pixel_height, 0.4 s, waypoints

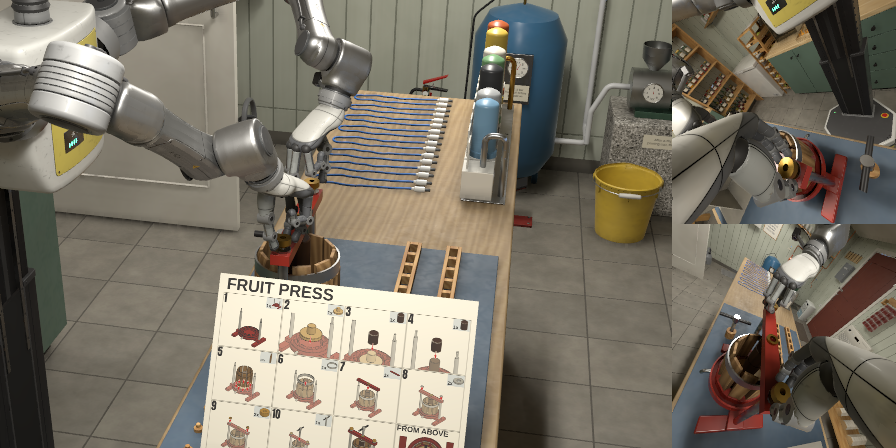R -71 817 1577, 0 100 0, 61 0 79, 30, tips 15 27 134, 26 74 136, 7 74 135, -11 43 71. L -25 817 1817, 13 99 0, 73 -10 67, 30, tips 15 -27 134, 26 -74 135, 7 -74 135, -11 -44 71. Base. Camera 1110, 1 45 89, 100 -2 0

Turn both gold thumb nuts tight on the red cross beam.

R283236294500470500499t500499500i500500500m500501500r500501500 L311179294495469500500t501500500i499500500m500500500r500500500 B500500500
